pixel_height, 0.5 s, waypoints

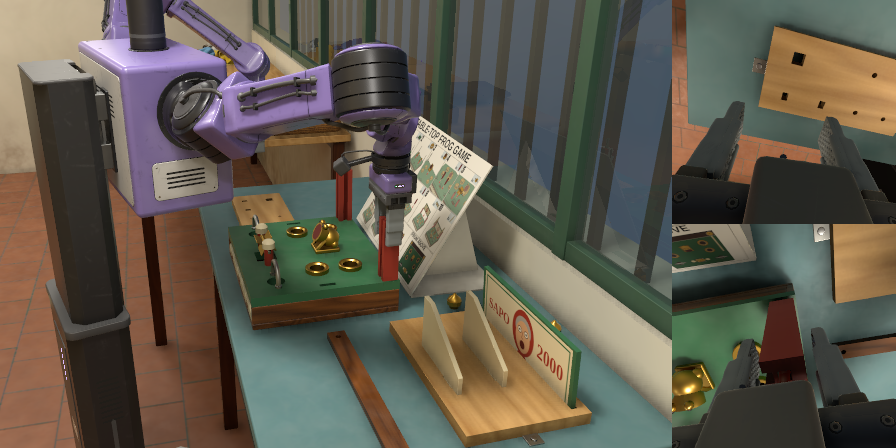R 98 494 1147, 0 100 0, 27 0 -96, 48. L -205 482 1699, 0 100 0, 32 0 -95, 69. Base. Camera 653, 0 38 92, 100 0 0

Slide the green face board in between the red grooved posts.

R391201223500496500500 L255143171
